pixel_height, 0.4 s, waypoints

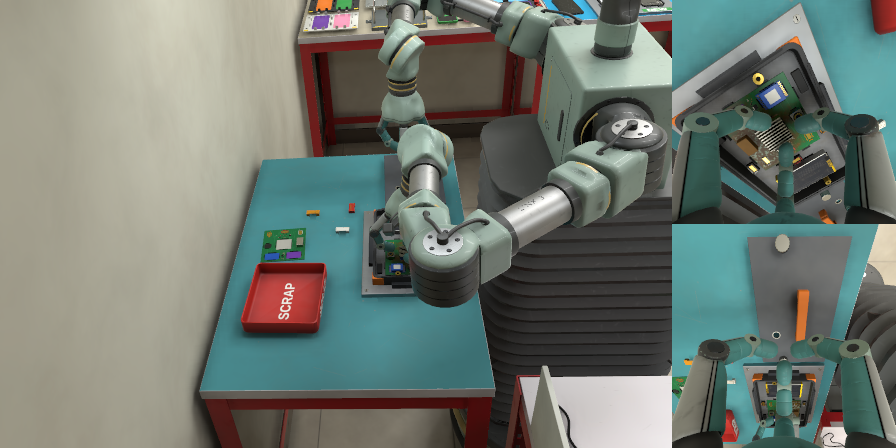R 89 730 1174, 0 100 0, 84 0 -55, 17, tips 0 -16 133, 14 9 133, -14 9 132. L 59 795 906, -20 98 1, -98 -20 6, 31, tips 0 21 131, 22 -11 131, -23 -10 132. Base. Camera 825, -5 62 78, 100 9 0

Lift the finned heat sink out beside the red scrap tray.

R403150095500500500499t500500500i501500500m500501499 L364235062500498500485t500500500i493501497m507501497 B500500500
